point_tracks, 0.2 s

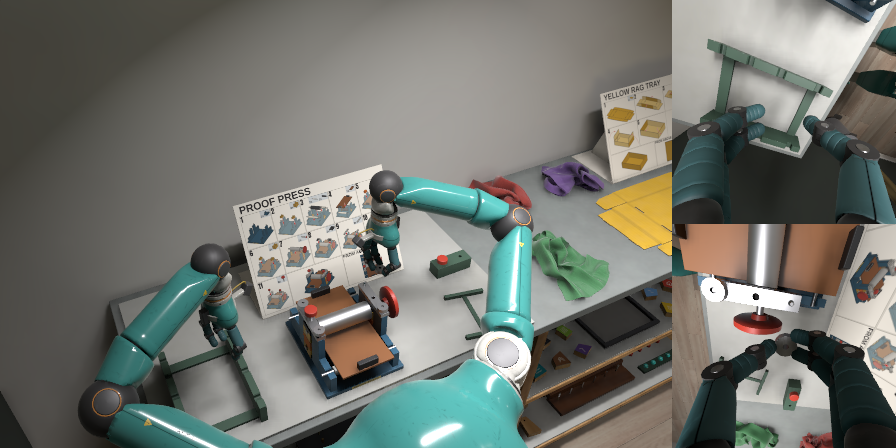R 106 102 1450, 0 77 63, -63 -49 60, 15, tips 0 -17 145, 12 15 146, -12 15 146. L -229 255 1274, 2 78 62, 70 43 -56, 42, tips 0 30 146, 12 -29 146, -12 -29 146. Base. Camera 1177, 0 -78 -63
0: (382.2, 227.2, 1.374)
1: (384.5, 269.9, 1.439)
2: (374.8, 262.1, 1.460)
3: (0.000, -0.017, 0.145)
4: (0.012, 0.015, 0.146)
5: (-0.012, 0.015, 0.146)
10: (217.8, 304.8, 1.199)
11: (234.6, 353.1, 1.257)
12: (216.7, 336.9, 1.291)
13: (0.000, 0.030, 0.146)
14: (0.012, -0.029, 0.146)
15: (-0.012, -0.029, 0.146)
base: (0.000, 0.000, 0.000)

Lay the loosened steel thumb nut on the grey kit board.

0: (392.9, 228.2, 1.392)
1: (391.7, 269.2, 1.460)
2: (388.5, 263.7, 1.475)
3: (0.000, -0.003, 0.139)
4: (0.012, 0.004, 0.142)
5: (-0.012, 0.002, 0.141)
10: (217.9, 304.9, 1.200)
11: (234.6, 353.2, 1.257)
12: (216.7, 337.0, 1.292)
